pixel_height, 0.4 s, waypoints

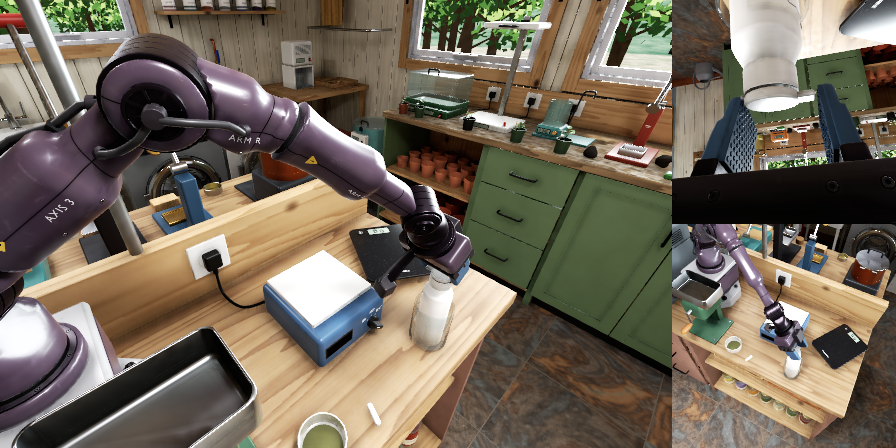R 184 362 421, 43 82 38, -66 0 75, 51. Camera 546, 0 55 83, 100 0 0

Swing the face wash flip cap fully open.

R443264182502500502486
